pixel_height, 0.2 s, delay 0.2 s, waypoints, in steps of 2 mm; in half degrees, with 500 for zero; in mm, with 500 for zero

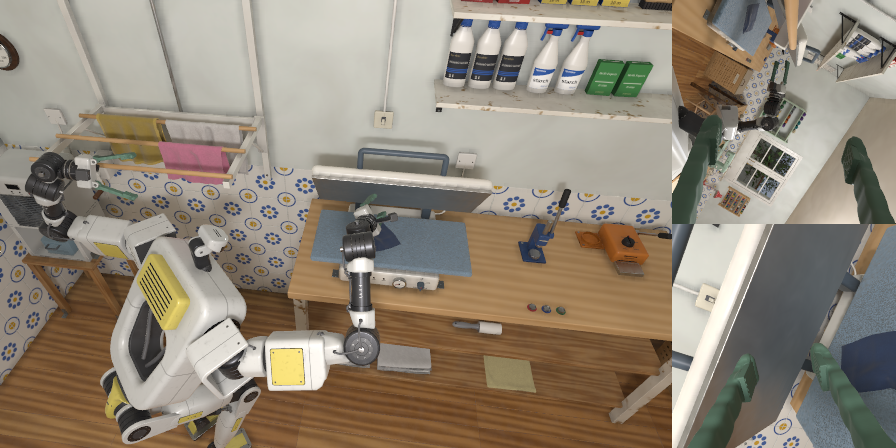R 155 977 1113, 30 32 90, 50 75 -43, 56. L -642 826 1075, 99 15 2, 14 -93 35, 124. Camera 2213, 1 69 72, 100 -1 0

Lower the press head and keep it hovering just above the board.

R375183660511506530503 L131176694500500500500
